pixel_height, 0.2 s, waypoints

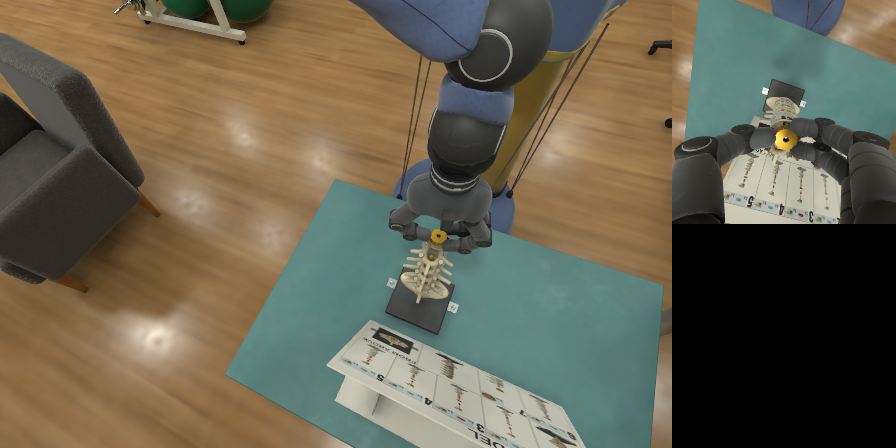R 106 568 278, 0 100 0, 98 0 -18, 15, tips 0 -20 157, 15 17 159, -15 18 159. Base. Camera 871, -10 87 49, 99 11 0

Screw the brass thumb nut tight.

R436237303500548501485t500507497i500495498m500495498 B500500500
